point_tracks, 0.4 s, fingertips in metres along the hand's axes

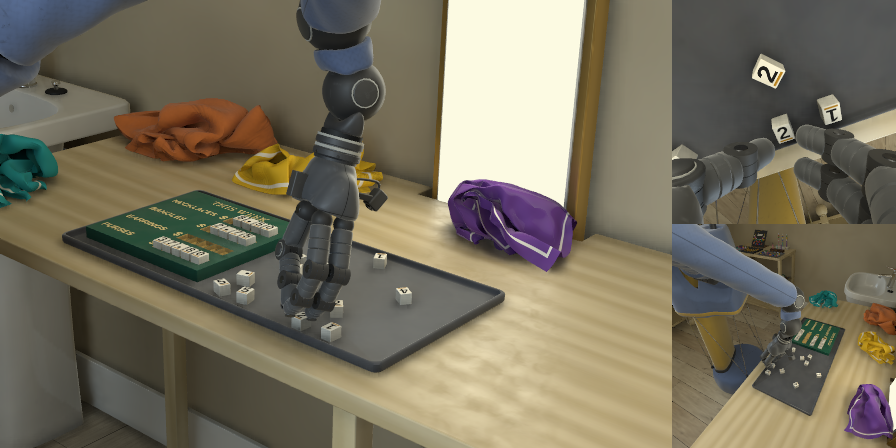R -47 91 1384, -26 96 9, 44 20 -87, 17, tips 0 -19 176, 15 19 177, -15 20 177. Base. Camera 629, 2 -93 -36
0: (322.0, 203.5, 1.373)
1: (290.6, 293.2, 1.400)
2: (302.9, 300.9, 1.368)
3 thumb: (0.000, -0.019, 0.176)
4 index: (0.015, 0.019, 0.177)
5 middle: (-0.015, 0.020, 0.177)
base: (0.000, 0.000, 0.000)

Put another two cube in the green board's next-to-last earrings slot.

0: (321.8, 211.4, 1.376)
1: (290.5, 300.7, 1.403)
2: (303.0, 308.6, 1.371)
3 thumb: (0.000, -0.021, 0.176)
4 index: (0.015, 0.019, 0.178)
5 middle: (-0.015, 0.020, 0.178)
